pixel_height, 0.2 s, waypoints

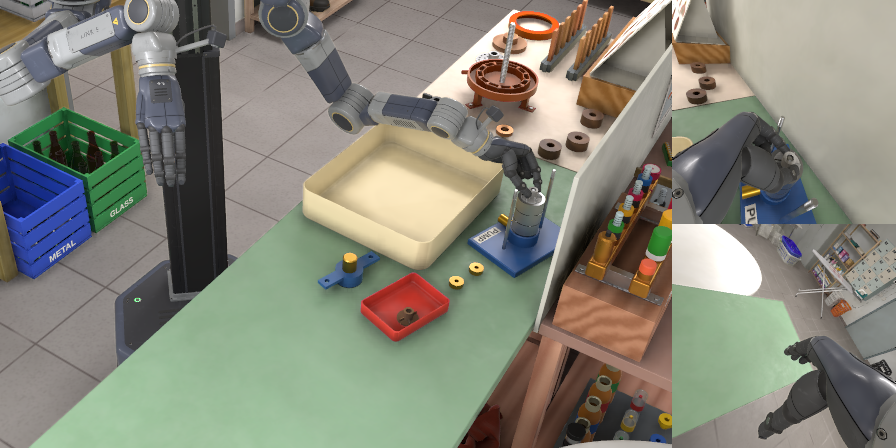R -230 874 1222, 0 100 0, 21 0 -98, 96, tips 15 -12 123, 21 106 124, 4 106 125, -13 107 122, -28 104 102. L 465 1121 1500, 46 65 -61, -77 -5 -63, 9, tips 18 -29 125, 16 -61 125, 7 -45 63, -10 -43 56, -22 -41 51. Base. Camera 1268, 3 64 77, 100 -5 0

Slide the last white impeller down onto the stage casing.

R174156394500500500500t500500500 L523180160500500501524t496512499i499478499m500501509r500502506l500502505 B500500499
